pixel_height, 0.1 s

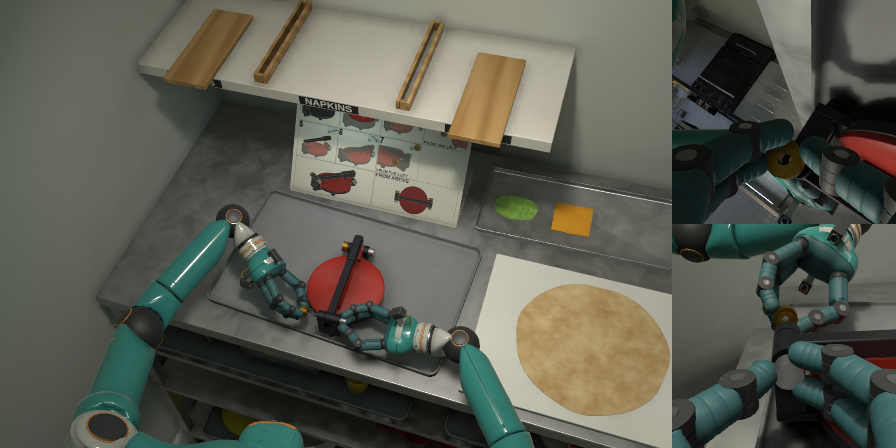R -74 1303 777, -94 10 31, 31 -1 95, 6, tips 0 -12 145, 12 11 146, -12 12 146. L -175 1304 813, 57 44 -69, 48 51 72, 11, tips 0 18 145, 12 -3 145, -12 -16 146. Base. Camera 1374, -6 78 62, 100 7 0

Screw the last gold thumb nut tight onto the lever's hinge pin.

R346322071500500500494t500514494i500491496m500487494 L299310070500501500489t500496499i500500500m500506498
